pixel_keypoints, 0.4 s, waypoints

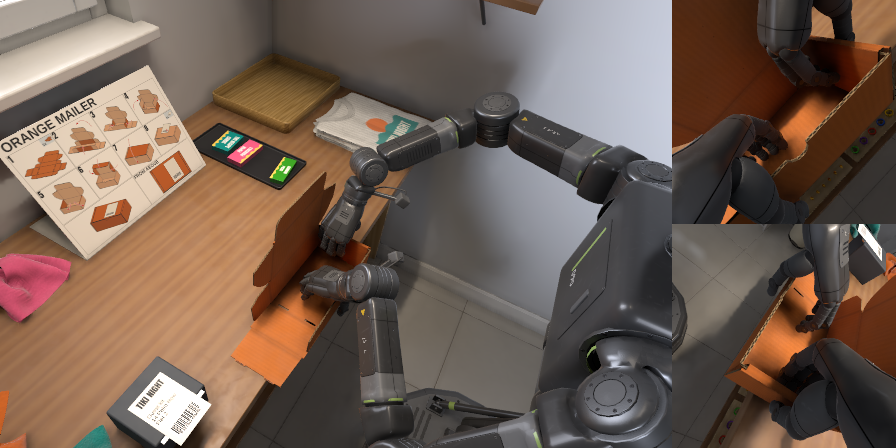R 18 56 1072, -5 51 86, -54 71 -46, 12, tips 16 34 122, 21 61 124, 4 62 125, -12 64 121, -27 61 110. L -19 172 991, -12 66 74, 71 57 -40, 65, tips 15 -7 124, 21 -87 125, 4 -88 125, -12 -87 122, -26 -83 111. Base. Camera 856, 10 -68 -73

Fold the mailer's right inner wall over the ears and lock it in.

R510494501509528498504536503t503529488i498480494m500484495r500495499l500494500 L496569508505635503477597508t499500500i500500500m499493503r500500500l499497499 B500500500
